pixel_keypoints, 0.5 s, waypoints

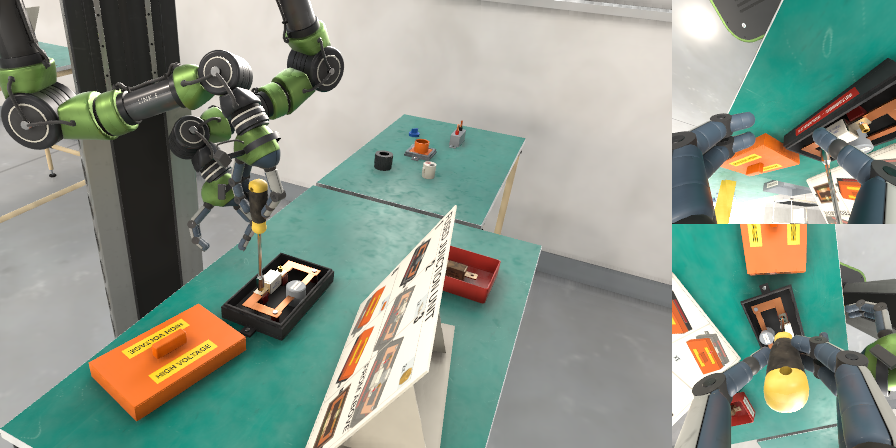R -142 -32 972, -6 86 50, -79 -35 51, 22, tips 0 -21 144, 12 16 146, -12 20 145. L -235 48 1119, -3 100 10, 100 2 9, 59, tips 0 39 137, 12 -38 138, -12 -37 138. Base. Camera 685, 6 -87 -49

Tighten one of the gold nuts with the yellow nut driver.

R421376502420474500423464502t500526488i500478490m500478491 L388447500405533500370532500t500500500i500500500m500499500 B500500500
